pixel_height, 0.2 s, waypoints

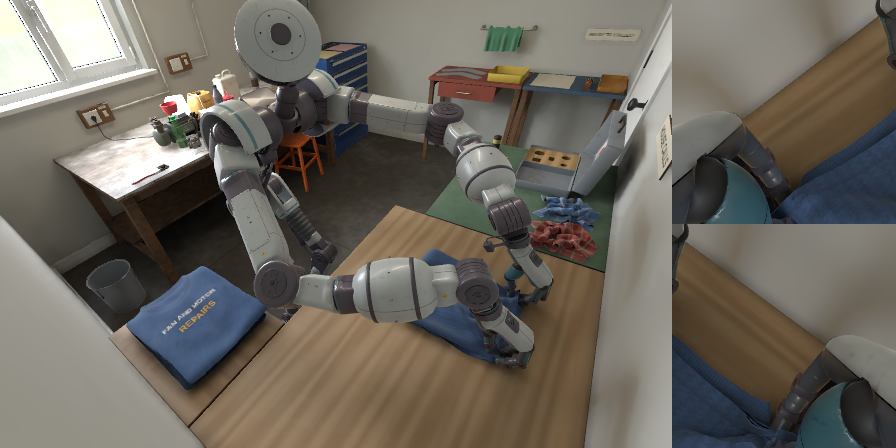R 339 771 405, -9 99 6, 84 10 -53, 4, tips 22 47 152, 30 71 153, 6 71 153. L 460 771 570, -9 99 7, -74 -11 67, 7, tips 22 -46 152, 30 -72 153, 6 -74 154. Base. Camera 797, -5 63 77, 100 8 0

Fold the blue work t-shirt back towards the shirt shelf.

R496348037500500499496t501509497i500494498m500499499 L517292036500500499494t501491497i500504498m500502499 B500500500
